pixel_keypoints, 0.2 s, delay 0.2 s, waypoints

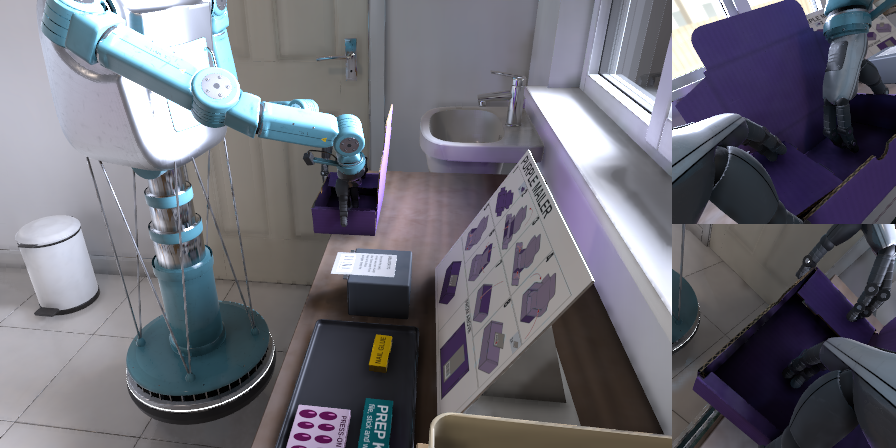R 27 -16 1238, -1 98 19, 17 -19 97, 86, tips 15 -4 124, 20 99 124, 4 96 125. L 17 -126 1376, 12 99 3, -87 9 48, 89, tips 15 4 124, 21 -98 125, 5 -101 125. Base. Camera 586, -4 -89 -46

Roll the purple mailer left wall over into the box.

R510426507505505503510498498t500501500i501499501m500501501 L503363492492433498522430504t499495501i500501500m499506501 B500500500
